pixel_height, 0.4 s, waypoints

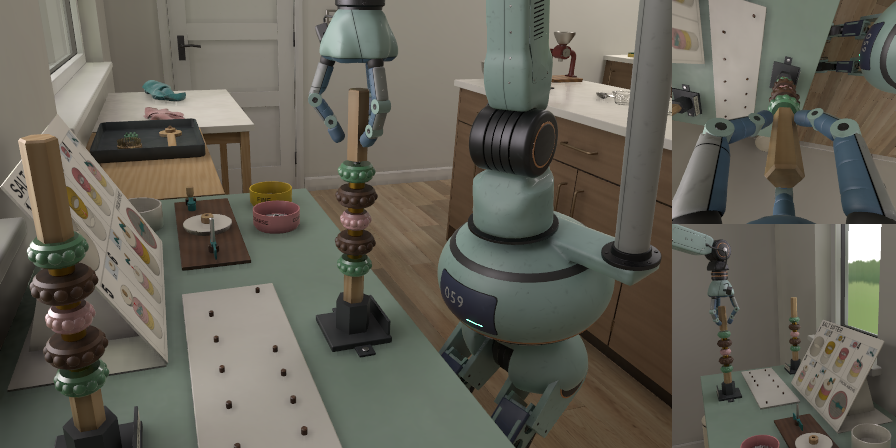R 29 161 726, 0 100 0, 100 0 0, 30, tips 0 -23 146, 19 11 147, -21 12 146. Camera 460, 0 37 93, 100 -1 0

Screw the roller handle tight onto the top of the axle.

R356131299500515500489t500507500i495497500m502498500
